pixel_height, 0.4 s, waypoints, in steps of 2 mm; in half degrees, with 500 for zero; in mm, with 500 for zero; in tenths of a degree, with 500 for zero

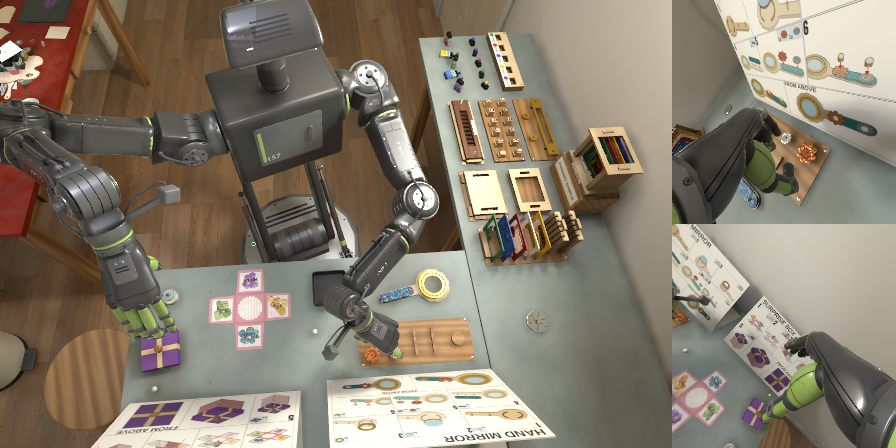R -293 719 204, 0 100 1, 33 1 -94, 96, tips 15 -12 123, 21 106 124, 4 106 125, -13 107 122, -28 104 102. L 112 1072 178, 0 100 0, -90 0 43, 29, tips 16 -16 107, 16 -77 108, 6 -44 74, -10 -40 66, -21 -39 60. Base. Camera 1940, 1 90 43, 100 -1 0

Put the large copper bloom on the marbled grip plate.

R162295610500500500500 L373352417499487499501t500501500i500500500m500500500r500500500l500500500 B500500500
